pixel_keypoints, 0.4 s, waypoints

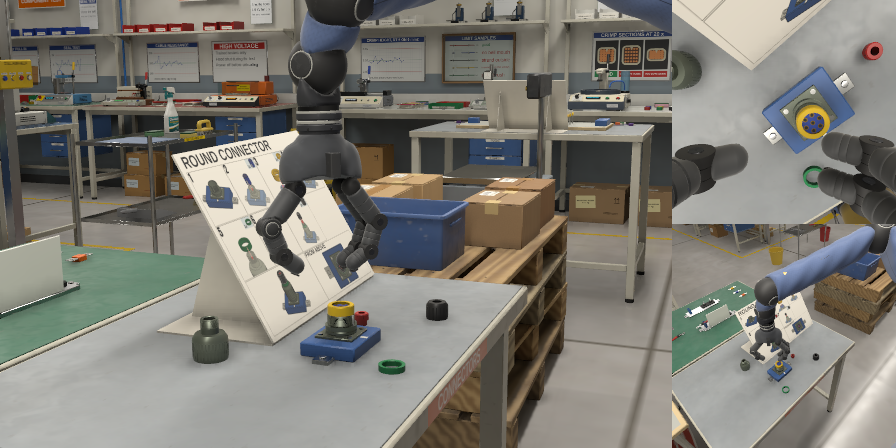R -17 56 1174, 2 99 14, 91 -8 41, 55, tips 0 -39 164, 15 38 166, -15 38 165. Camera 1246, -2 -98 -19

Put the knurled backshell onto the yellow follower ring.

R468426494440560514498561477t500500500i500500499m500500500
